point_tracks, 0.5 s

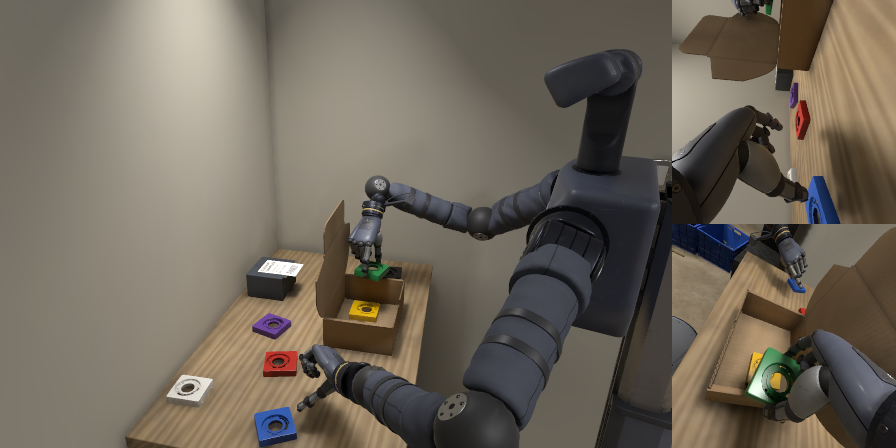R 98 118 1393, 9 95 29, -48 30 -82, 48, tips 14 4 125, 15 89 126, 6 45 63, -10 43 56, -22 41 51. L -65 327 1050, -73 53 44, -2 63 -78, 61, tips 15 5 124, 15 -99 125, 6 -43 74, -10 -40 66, -22 -40 59. Base. Camera 1618, 0 -92 -39
0: (367.7, 224.4, 1.358)
1: (376.1, 261.6, 1.421)
2: (365.6, 270.9, 1.365)
3: (0.014, 0.004, 0.125)
4: (0.015, 0.089, 0.126)
5: (0.006, 0.045, 0.063)
6: (-0.010, 0.043, 0.056)
7: (-0.022, 0.041, 0.051)
10: (346.4, 357.8, 0.997)
11: (302.1, 399.3, 1.018)
12: (304.9, 365.0, 1.082)
13: (0.015, 0.005, 0.124)
14: (0.015, -0.099, 0.125)
15: (0.006, -0.043, 0.074)
16: (-0.010, -0.040, 0.066)
17: (-0.022, -0.040, 0.059)
base: (0.000, 0.000, 0.000)

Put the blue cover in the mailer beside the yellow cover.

0: (358.6, 233.9, 1.320)
1: (367.0, 270.8, 1.384)
2: (362.7, 279.9, 1.338)
3: (0.016, 0.025, 0.124)
4: (0.016, 0.068, 0.125)
7: (-0.021, 0.041, 0.051)
10: (337.0, 362.2, 0.993)
11: (297.0, 415.4, 0.983)
12: (292.3, 384.4, 1.054)
14: (0.015, -0.098, 0.125)
17: (-0.021, -0.039, 0.059)
